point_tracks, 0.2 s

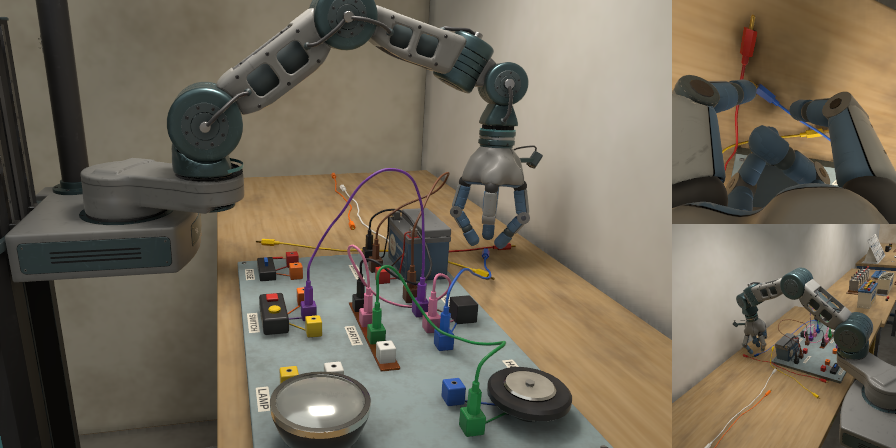R 265 23 1032, -4 97 22, -28 20 -94, 10, tips 0 -52 158, 22 0 157, 0 -23 109, -22 0 157. Base. Camera 1247, 1 -95 -32
0: (492.9, 168.1, 1.006)
1: (486.5, 234.5, 1.046)
2: (485.9, 238.3, 1.018)
3: (0.000, -0.052, 0.158)
4: (0.022, 0.000, 0.157)
5: (0.000, -0.023, 0.109)
6: (-0.022, 0.000, 0.157)
base: (0.000, 0.000, 0.000)

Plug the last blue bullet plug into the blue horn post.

0: (491.2, 176.7, 1.010)
1: (485.2, 242.5, 1.051)
2: (484.7, 246.5, 1.023)
5: (0.000, -0.023, 0.110)
6: (-0.022, 0.000, 0.158)
